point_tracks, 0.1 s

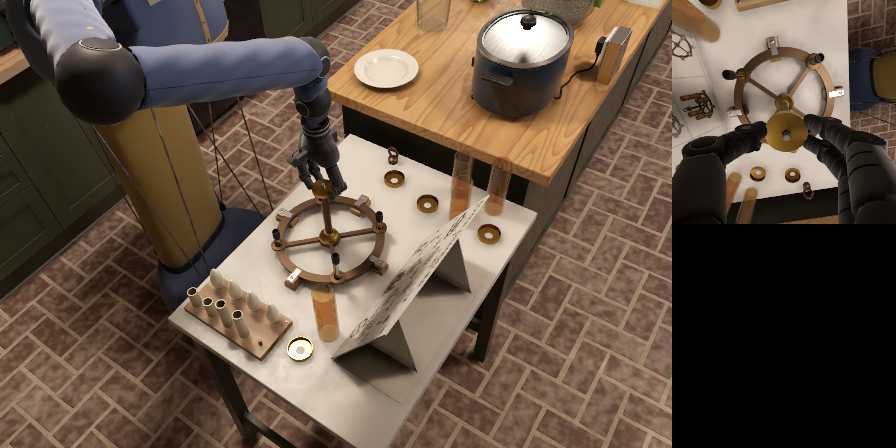R -30 -88 1426, 6 63 77, -64 -57 52, 44, tips 0 -32 177, 15 34 178, -15 36 178. Base. Camera 1255, -7 -64 -77
0: (318.3, 150.0, 1.333)
1: (331.2, 193.7, 1.410)
2: (314.2, 179.2, 1.443)
3: (0.000, -0.032, 0.177)
4: (0.015, 0.034, 0.178)
5: (-0.015, 0.036, 0.178)
base: (0.000, 0.000, 0.000)

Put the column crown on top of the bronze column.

0: (318.5, 149.9, 1.334)
1: (329.5, 191.9, 1.414)
2: (316.4, 180.8, 1.440)
3: (0.000, -0.024, 0.176)
4: (0.015, 0.028, 0.177)
5: (-0.015, 0.028, 0.177)
